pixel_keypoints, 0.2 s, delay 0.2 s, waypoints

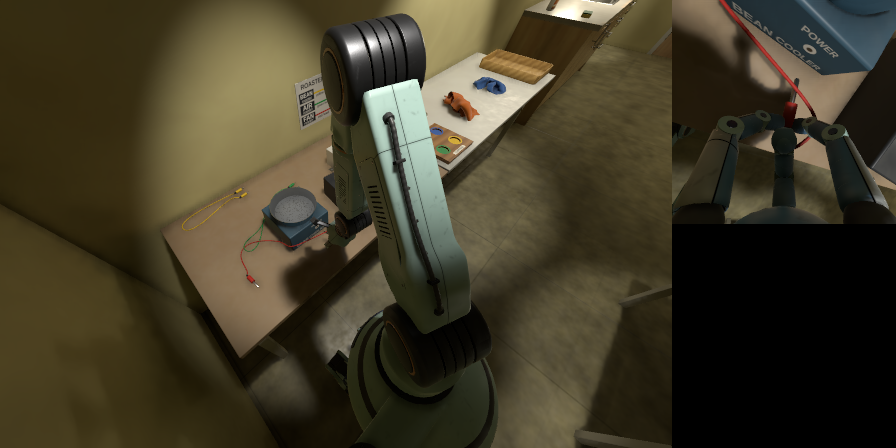R -1 50 826, -18 25 95, 72 -62 30, 14, tips 0 -8 139, 3 16 146, 18 -10 95. Base. Camera 772, 0 -58 -82

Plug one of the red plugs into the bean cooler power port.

R503514518492523519497519513t500510494i498487497m500500501 B500500500
